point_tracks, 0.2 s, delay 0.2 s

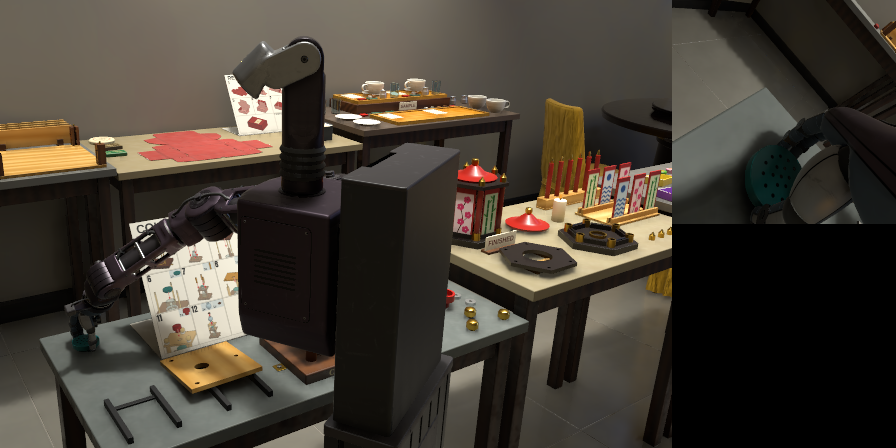R -549 256 1521, -4 94 33, -70 -26 67, 51, tips 13 9 105, 20 73 106, 5 74 105, -8 34 53, -18 33 48. Base. Camera 777, 3 -94 -33
0: (79.8, 290.0, 1.481)
1: (92.2, 346.0, 1.497)
2: (77.3, 333.8, 1.544)
3: (0.013, 0.009, 0.105)
4: (0.020, 0.073, 0.106)
5: (0.005, 0.074, 0.105)
6: (-0.008, 0.034, 0.053)
7: (-0.018, 0.033, 0.048)
base: (0.000, 0.000, 0.000)

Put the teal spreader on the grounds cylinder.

0: (79.4, 286.0, 1.478)
1: (90.2, 340.9, 1.499)
2: (78.4, 331.3, 1.537)
3: (0.014, 0.024, 0.103)
4: (0.020, 0.065, 0.105)
5: (0.005, 0.064, 0.104)
6: (-0.008, 0.034, 0.051)
7: (-0.017, 0.033, 0.045)
